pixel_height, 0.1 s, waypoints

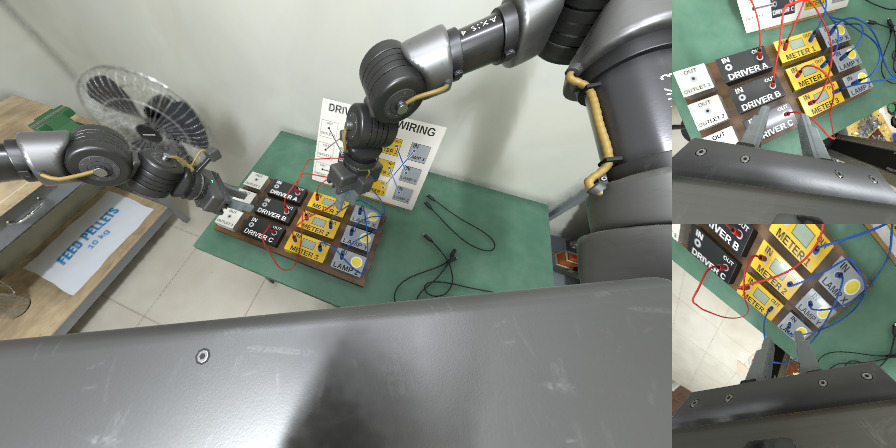R 24 464 322, -18 98 -10, 83 21 51, 29. L -250 509 355, 50 83 27, 54 -5 -84, 41. Base. Camera 728, 0 87 49, 100 0 0

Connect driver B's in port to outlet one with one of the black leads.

R377198262481547491491 L238172260502485504500 B500500500
